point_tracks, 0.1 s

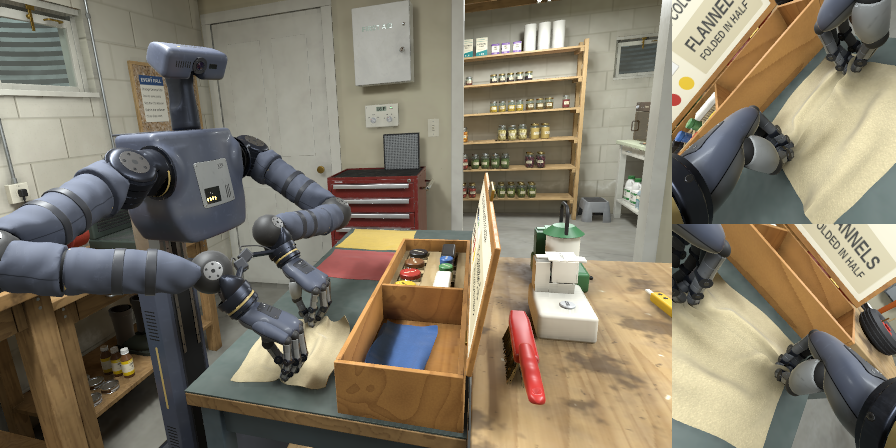R -89 259 762, 9 97 24, 99 -7 -9, 0, tips 17 44 122, 22 56 126, 5 52 124, -13 48 122, -28 50 109. L -55 212 927, 9 97 24, -85 -5 53, 0, tips 16 -37 123, 21 -50 126, 3 -45 124, -13 -47 121, -28 -50 110. Base. Camera 432, -7 -97 -25
0: (277.8, 304.7, 0.733)
1: (280.4, 365.6, 0.763)
2: (291.3, 365.2, 0.761)
3: (0.017, 0.044, 0.122)
4: (0.022, 0.056, 0.126)
5: (0.005, 0.052, 0.124)
6: (-0.013, 0.048, 0.122)
7: (-0.028, 0.050, 0.109)
10: (304.5, 267.9, 0.899)
11: (306.6, 318.3, 0.933)
12: (314.0, 319.9, 0.922)
13: (0.016, -0.037, 0.123)
14: (0.021, -0.050, 0.126)
15: (0.003, -0.045, 0.124)
16: (-0.013, -0.047, 0.121)
17: (-0.028, -0.050, 0.110)
base: (0.000, 0.000, 0.000)

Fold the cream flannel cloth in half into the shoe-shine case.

0: (277.3, 300.7, 0.731)
1: (280.0, 361.9, 0.761)
2: (290.9, 361.5, 0.759)
3: (0.019, 0.070, 0.108)
4: (0.020, 0.034, 0.116)
5: (0.005, 0.044, 0.120)
6: (-0.013, 0.047, 0.122)
7: (-0.028, 0.049, 0.109)
10: (304.0, 264.3, 0.898)
11: (306.1, 315.0, 0.931)
12: (313.5, 316.5, 0.921)
13: (0.020, -0.069, 0.108)
14: (0.019, -0.028, 0.115)
15: (0.005, -0.037, 0.120)
